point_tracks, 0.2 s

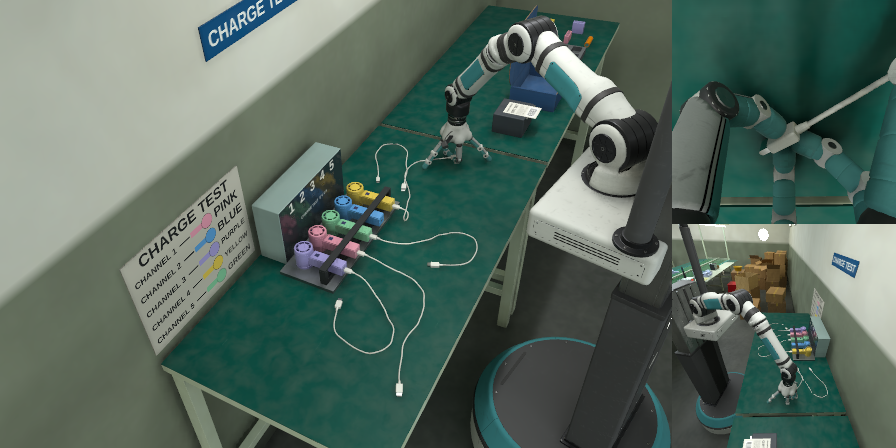R 402 -220 2081, 7 75 65, -10 -65 76, 8, tips 0 -11 132, 109 -35 133, 7 10 132, -7 10 133, -108 -35 133. Base. Camera 1218, -7 -76 -65
0: (455.2, 128.2, 2.003)
1: (454.1, 160.7, 2.071)
2: (452.1, 156.0, 2.092)
3: (0.000, -0.011, 0.132)
4: (0.109, -0.035, 0.133)
5: (0.007, 0.010, 0.132)
6: (-0.007, 0.010, 0.133)
7: (-0.108, -0.035, 0.133)
base: (0.000, 0.000, 0.000)

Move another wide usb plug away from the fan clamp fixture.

0: (455.2, 127.2, 2.000)
1: (453.8, 159.1, 2.071)
2: (452.4, 155.7, 2.086)
3: (0.000, -0.007, 0.130)
4: (0.103, -0.033, 0.138)
5: (0.006, 0.008, 0.130)
6: (-0.005, 0.007, 0.131)
7: (-0.103, -0.033, 0.138)
